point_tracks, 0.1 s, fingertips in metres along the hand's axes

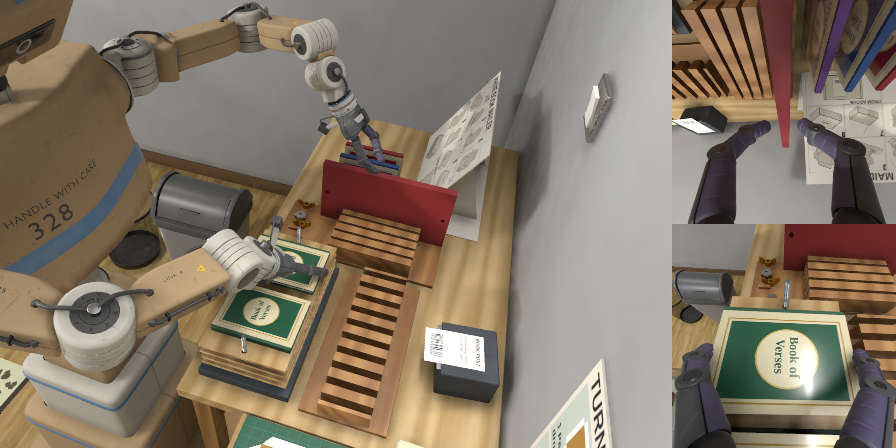R -105 79 1059, 16 6 99, 96 24 -17, 126, tips 0 -85 139, 0 85 140. L 95 -140 1166, 50 73 47, 30 -65 70, 30, tips 0 24 146, 0 -23 146. Base. Camera 914, 6 -72 -69
0: (268.3, 261.3, 0.941)
1: (252.3, 252.1, 1.071)
2: (318.1, 269.6, 1.047)
3 thumb: (0.000, -0.085, 0.139)
4 index: (0.000, 0.085, 0.140)
10: (351.0, 118.8, 1.110)
11: (378.8, 156.0, 1.184)
12: (373.6, 168.2, 1.148)
13 thumb: (0.000, 0.024, 0.146)
14 index: (0.000, -0.023, 0.146)
base: (0.000, 0.000, 0.000)

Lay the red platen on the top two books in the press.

0: (268.4, 263.0, 0.942)
1: (252.5, 252.9, 1.073)
2: (318.1, 270.5, 1.048)
3 thumb: (0.000, -0.070, 0.145)
4 index: (0.000, 0.062, 0.148)
10: (352.6, 122.0, 1.113)
11: (379.9, 158.8, 1.187)
12: (374.7, 171.1, 1.153)
